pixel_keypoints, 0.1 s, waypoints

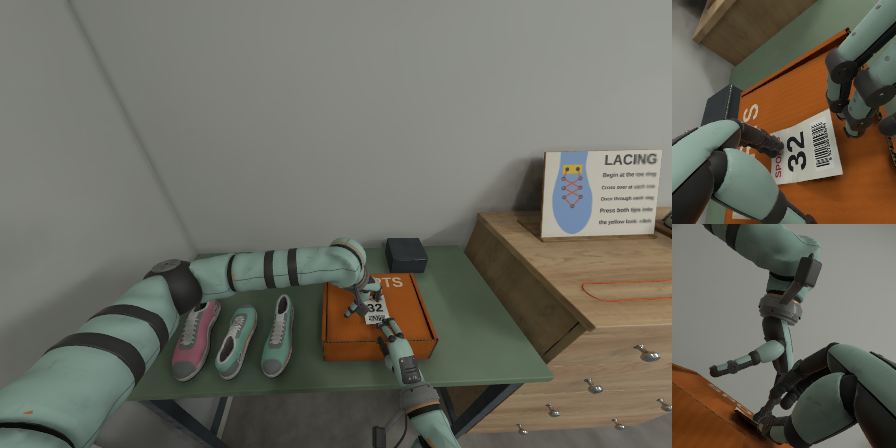R 98 239 488, -25 -4 97, 0 -100 -4, 17, tips 13 24 105, 18 54 105, 3 54 105. L 67 203 559, -17 83 53, -80 20 -57, 81, tips 13 10 103, 17 -89 104, 6 -90 105. Base. Camera 1403, -1 -82 -58

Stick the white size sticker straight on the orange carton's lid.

R575715507544671505544650506t500500500i500500500m501500500 L538570517509634508537610512t500500501i500501500m495496500 B501500500
